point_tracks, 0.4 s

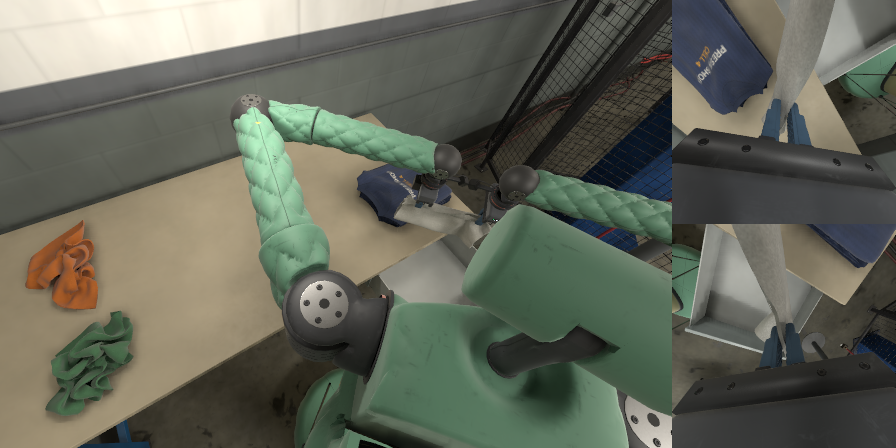R 447 -13 952, -4 42 91, 30 -86 41, 7. L 264 -70 971, -4 42 90, -30 86 -42, 11. Base. Camera 1828, 9 -56 -82
0: (499.3, 199.7, 0.844)
1: (478.5, 222.4, 0.947)
2: (479.5, 214.9, 0.958)
10: (430.9, 180.0, 0.863)
11: (417.7, 205.0, 0.965)
12: (419.5, 196.9, 0.978)
base: (0.000, 0.000, 0.000)

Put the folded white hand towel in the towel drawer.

0: (501.1, 199.5, 0.845)
1: (480.1, 222.1, 0.948)
2: (480.8, 214.8, 0.959)
10: (432.3, 182.2, 0.861)
11: (419.0, 206.1, 0.964)
12: (420.3, 199.2, 0.975)
